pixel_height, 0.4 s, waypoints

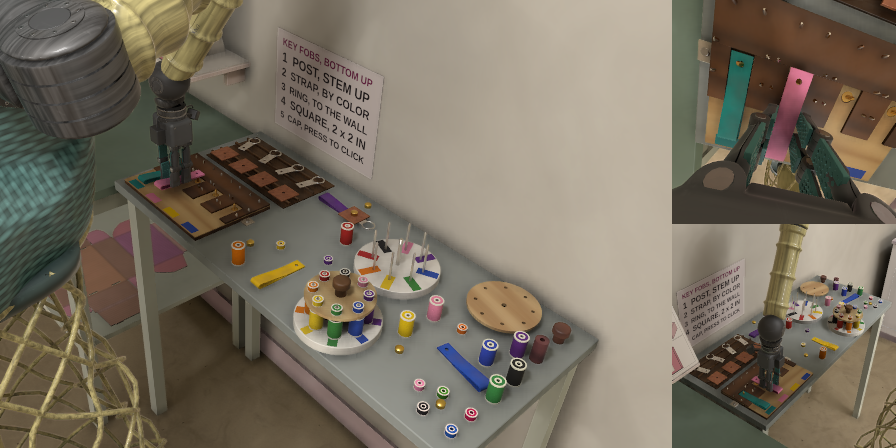R -307 853 1389, 0 100 -1, 69 -1 -73, 26. Base. Camera 905, 4 57 82, 100 -7 0

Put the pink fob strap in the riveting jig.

R175176044500500500499 B500500500
